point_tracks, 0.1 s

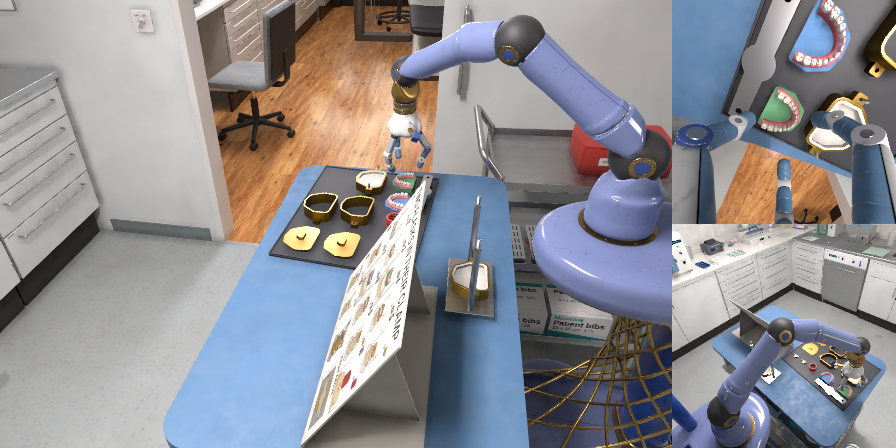R 185 -171 1453, 5 82 58, -95 -14 28, 72, tips 0 -44 146, 38 21 146, -38 22 146. Base. Camera 779, -4 -82 -57
0: (403.7, 119.9, 1.384)
1: (419.2, 162.4, 1.440)
2: (386.1, 158.8, 1.466)
3: (0.000, -0.044, 0.146)
4: (0.038, 0.021, 0.146)
5: (-0.038, 0.022, 0.146)
base: (0.000, 0.000, 0.000)

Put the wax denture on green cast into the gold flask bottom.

0: (403.2, 123.4, 1.389)
1: (418.4, 165.7, 1.446)
2: (385.3, 161.8, 1.471)
3: (0.000, -0.043, 0.147)
4: (0.037, 0.021, 0.146)
5: (-0.039, 0.022, 0.146)
